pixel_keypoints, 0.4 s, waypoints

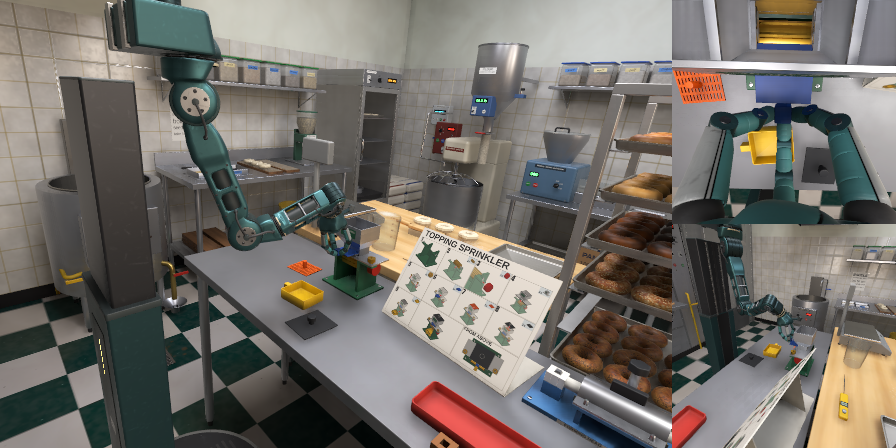R 0 90 1233, 12 86 49, 25 45 -86, 12, tips 0 -19 152, 14 8 152, -6 3 151. Base. Camera 634, 6 -95 -32

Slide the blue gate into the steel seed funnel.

R495492500499536497500540506t500510496i487492493m507495496 B500500500
